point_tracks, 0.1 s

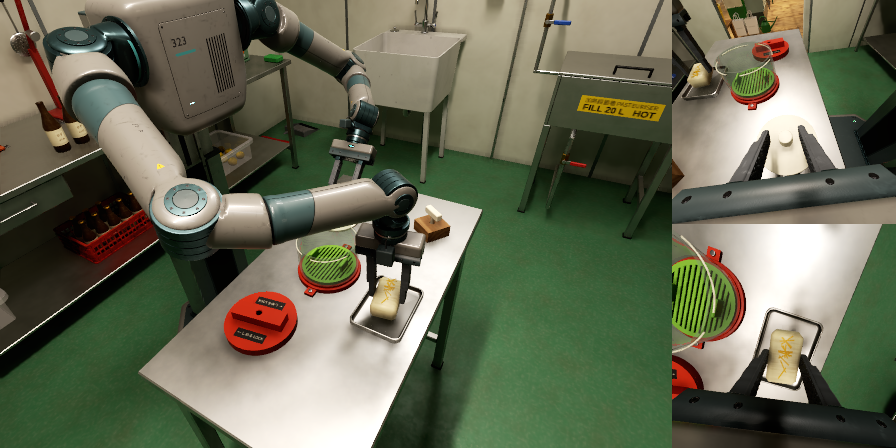R 113 150 846, 5 79 61, 94 18 -30, 56. L 9 -76 1129, -29 95 -7, -89 -24 39, 52. Camera 700, -5 -79 -62
0: (388.6, 250.9, 0.772)
1: (370.0, 287.8, 0.857)
2: (403.9, 295.9, 0.834)
10: (349.9, 158.2, 1.137)
11: (327.2, 194.4, 1.143)
12: (349.1, 199.8, 1.115)

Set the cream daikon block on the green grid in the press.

0: (384.8, 224.9, 0.743)
1: (367.2, 265.8, 0.828)
2: (399.5, 273.6, 0.806)
10: (349.8, 158.1, 1.138)
11: (327.1, 194.3, 1.143)
12: (349.0, 199.7, 1.116)
